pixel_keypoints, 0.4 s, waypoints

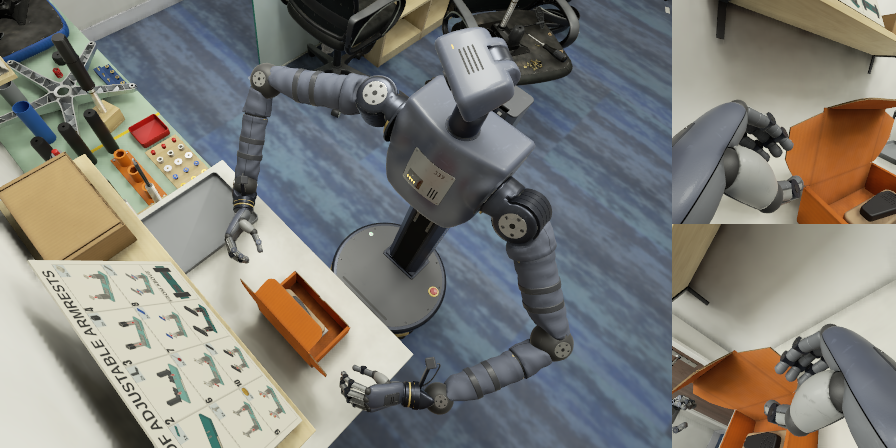R -238 82 1169, 61 77 -20, -78 54 -32, 30, tips 15 24 124, 21 70 125, 4 69 125, -12 70 121, -27 72 109. L 38 380 1052, -73 -28 62, 68 -21 70, 29, tips 15 -25 124, 21 -69 125, 4 -69 125, -13 -70 122, -27 -72 110. Base. Camera 2015, 7 -45 -89

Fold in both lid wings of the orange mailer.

R380507501403555482389564486t500500500i500500500m500499500r500500500l500500500 L551772509516721487507737494t500499500i500500500m500500500r500500500l500501500 B500500500
